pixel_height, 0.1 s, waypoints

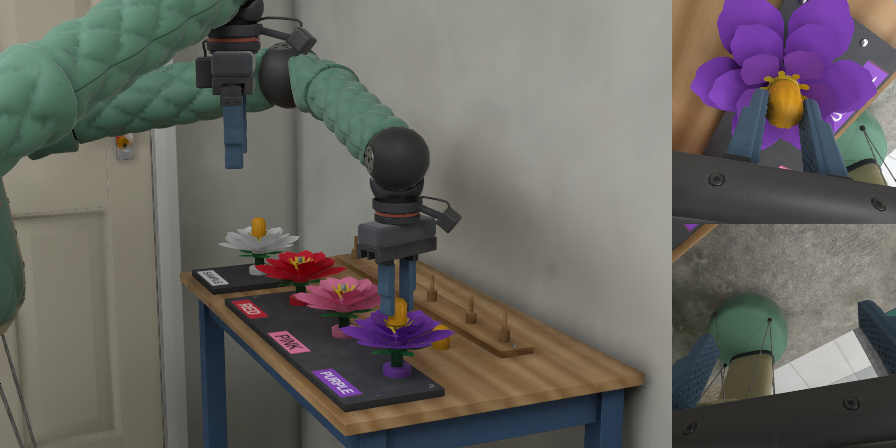R -122 203 1344, 0 100 0, 4 0 -100, 110. L 82 449 1520, 0 100 0, -76 0 -65, 26. Camera 565, 0 21 98, 100 1 0

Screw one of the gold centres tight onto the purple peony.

R236150362500500500500 L396304114500557500491
